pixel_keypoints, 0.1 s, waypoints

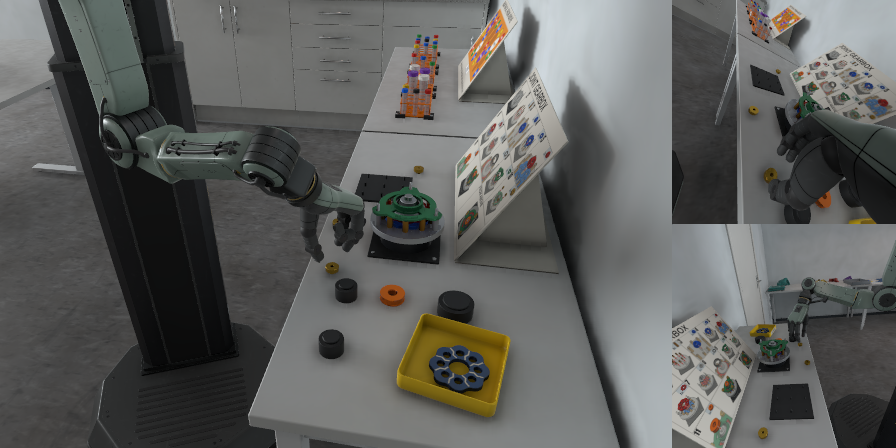R -10 43 938, 2 84 54, 75 -37 55, 39, tips 20 28 148, 30 87 149, 8 86 149, -14 48 79. Base. Camera 603, -2 -84 -54

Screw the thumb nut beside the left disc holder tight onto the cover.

R492453504482546505505530502t500501500i500498500m500498500r500500502 B500500500
